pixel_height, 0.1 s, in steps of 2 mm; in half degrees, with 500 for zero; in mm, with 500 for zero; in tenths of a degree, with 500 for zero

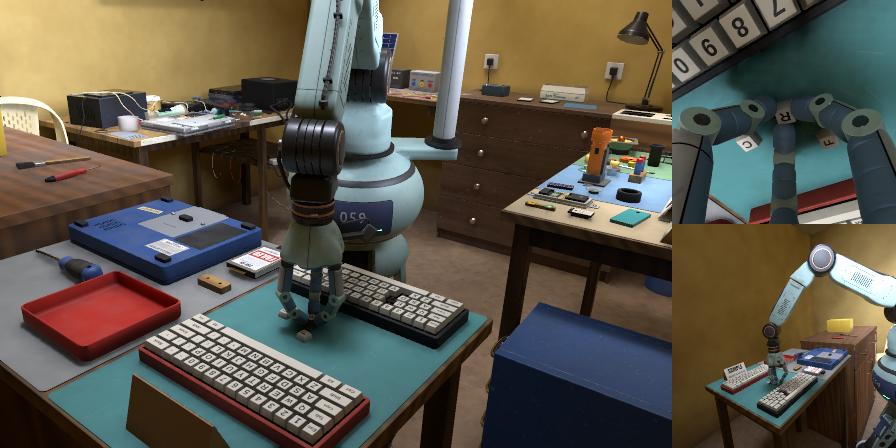R -24 419 733, 0 100 0, -10 0 -99, 13, tips 0 -15 147, 12 7 147, -12 7 147. Base. Camera 1257, 1 35 94, 100 -3 0

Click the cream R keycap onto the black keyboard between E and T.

R311312419500500500487t500504498i495497497m505497498 B500500500
